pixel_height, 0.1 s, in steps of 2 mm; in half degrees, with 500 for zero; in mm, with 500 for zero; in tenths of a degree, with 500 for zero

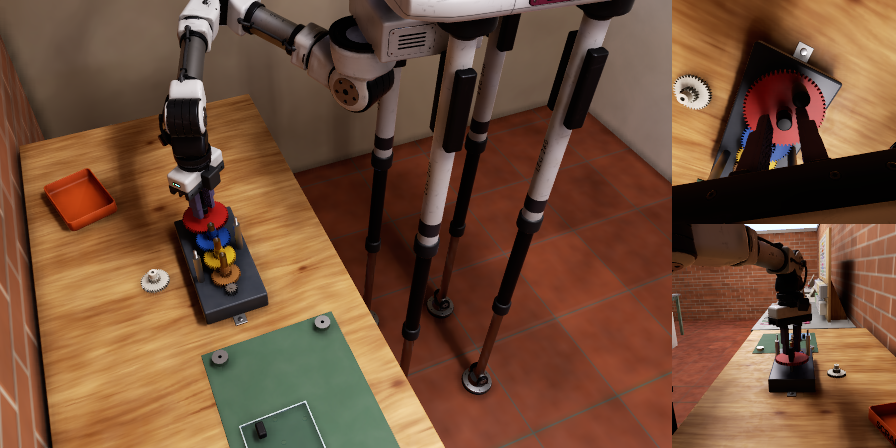R -261 894 891, 0 100 0, 49 0 87, 26. Base. Camera 1850, 1 73 69, 100 -1 0

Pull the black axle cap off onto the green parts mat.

R203206478500500500474 B500500500
